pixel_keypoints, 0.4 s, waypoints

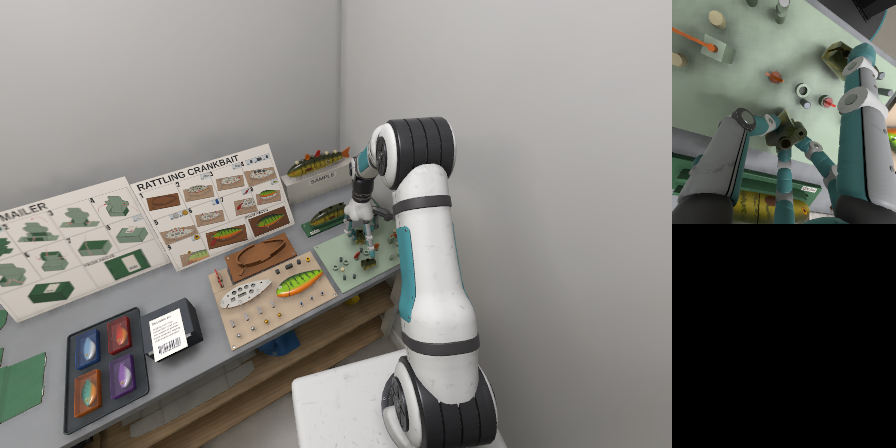R 79 36 992, 0 78 63, -100 1 -2, 23, tips 0 -21 146, 102 -33 139, 11 16 146, -10 16 146, -104 -34 137. Base. Camera 814, 0 -65 -76

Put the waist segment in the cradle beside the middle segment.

R524468495526512495518511495t500513493i498500501m495490495r506489494l508502505 B500500500
